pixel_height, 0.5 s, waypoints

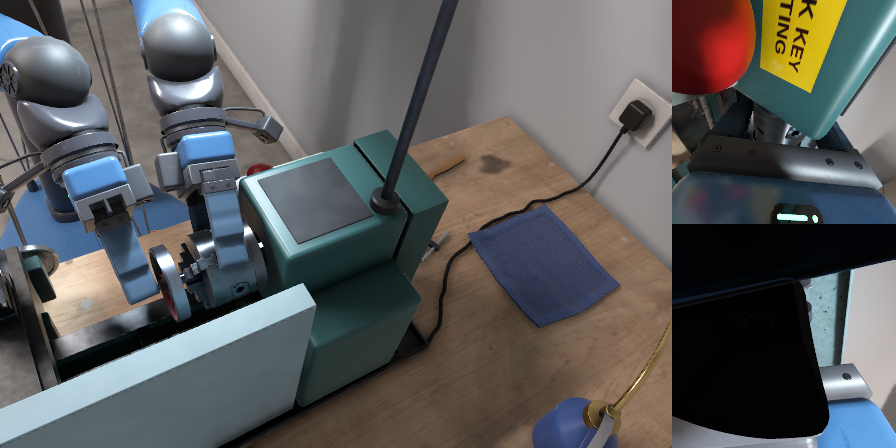R -125 482 284, 47 54 -70, 27 -84 -47, 22. L -51 483 329, 29 56 -77, 29 -82 -49, 81. Camera 682, 11 78 62, 99 -14 0

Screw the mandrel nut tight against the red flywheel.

R141286197463503480500 L221256199500500499490
